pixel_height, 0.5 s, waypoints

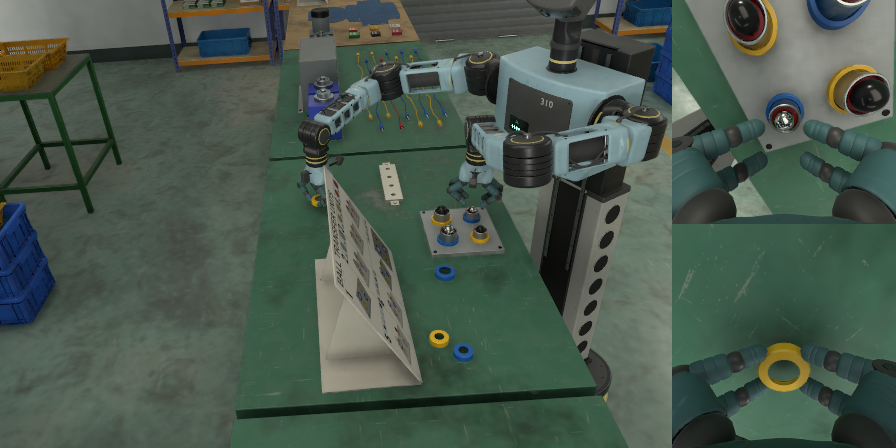R -98 883 1422, 0 100 0, 64 0 -77, 27, tips 19 -22 108, 19 22 108, -19 22 109, -19 -23 109. L 314 845 1316, 0 100 0, -95 0 31, 32, tips 19 24 109, 19 -24 109, -19 -24 109, -19 23 109. Base. Camera 889, -3 56 83, 100 6 0

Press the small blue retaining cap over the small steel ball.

R342186076500500500485t500508496i500487492m500487493r500513492 L472219067500472501499t500500501i500500500m500499500r500501500 B500500500
